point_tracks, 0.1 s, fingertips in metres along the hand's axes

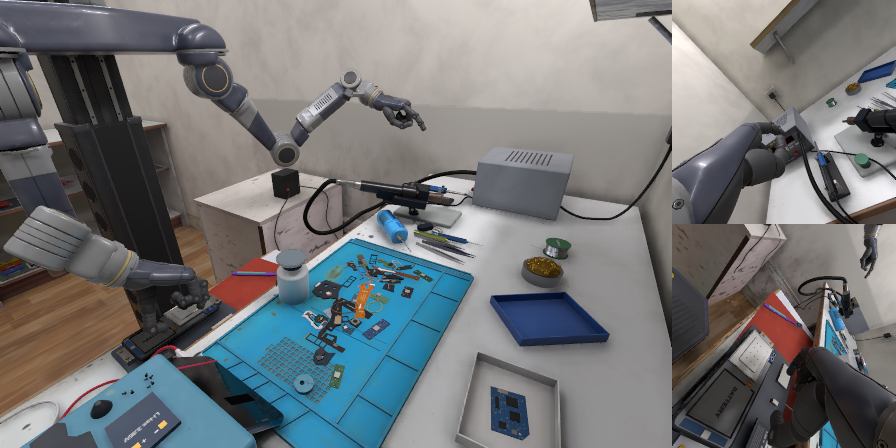R -270 169 571, 25 93 27, 59 -37 72, 36, tips 15 12 112, 15 81 113, 6 44 75, -10 40 66, -21 39 59. L 209 -269 965, 39 90 22, -76 18 62, 0, tips 33 -78 94, 29 -110 121, 5 -41 64, -9 -37 58, -22 -37 54. Base. Camera 1149, -4 -89 -45
0: (156.4, 257.5, 0.538)
1: (168.6, 327.5, 0.551)
2: (197.6, 309.3, 0.591)
3 thumb: (0.015, 0.012, 0.112)
4 index: (0.015, 0.081, 0.113)
5 middle: (0.006, 0.044, 0.075)
6 ring: (-0.010, 0.040, 0.066)
7 little: (-0.021, 0.039, 0.059)
10: (390.4, 94.4, 0.939)
11: (401.3, 134.8, 0.972)
12: (407.2, 132.4, 0.959)
13 thumb: (0.033, -0.078, 0.094)
14 index: (0.029, -0.110, 0.121)
15 middle: (0.005, -0.041, 0.064)
16 ring: (-0.009, -0.037, 0.058)
17 little: (-0.022, -0.037, 0.054)
base: (0.000, 0.000, 0.000)

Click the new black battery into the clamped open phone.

0: (137.8, 268.4, 0.517)
1: (154.7, 341.7, 0.524)
2: (185.9, 321.1, 0.564)
4 index: (0.015, 0.082, 0.113)
7 little: (-0.021, 0.039, 0.060)
10: (390.5, 94.5, 0.939)
11: (401.4, 134.8, 0.972)
12: (407.3, 132.5, 0.959)
14 index: (0.028, -0.110, 0.121)
